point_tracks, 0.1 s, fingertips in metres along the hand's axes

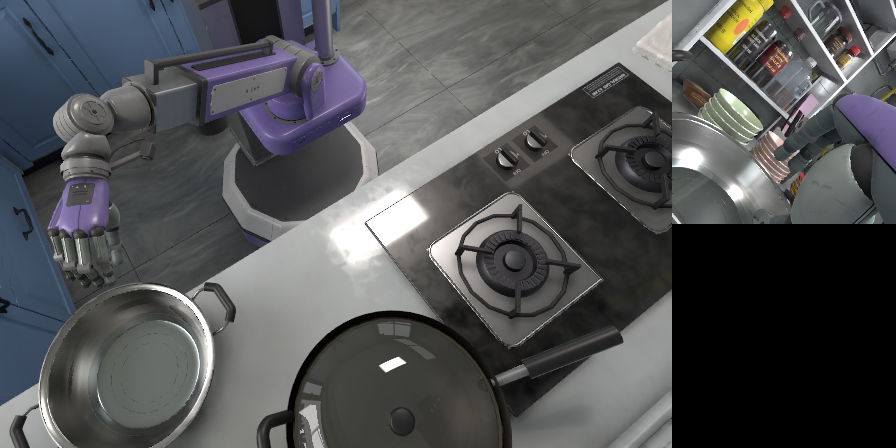R -344 66 648, 6 89 45, 17 44 -88, 43, tips 15 18 122, 21 77 123, 4 77 123, -12 78 120, -28 79 107. Camera 1574, -3 -42 -91
0: (84.8, 193.9, 0.594)
1: (116.3, 255.6, 0.676)
2: (103.9, 277.4, 0.620)
3 thumb: (0.015, 0.018, 0.122)
4 index: (0.021, 0.077, 0.123)
5 middle: (0.004, 0.077, 0.123)
6 ring: (-0.012, 0.078, 0.120)
7 little: (-0.028, 0.079, 0.107)

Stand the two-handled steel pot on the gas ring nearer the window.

0: (90.4, 195.4, 0.604)
1: (120.8, 257.0, 0.685)
2: (108.6, 278.0, 0.628)
7 little: (-0.028, 0.080, 0.107)
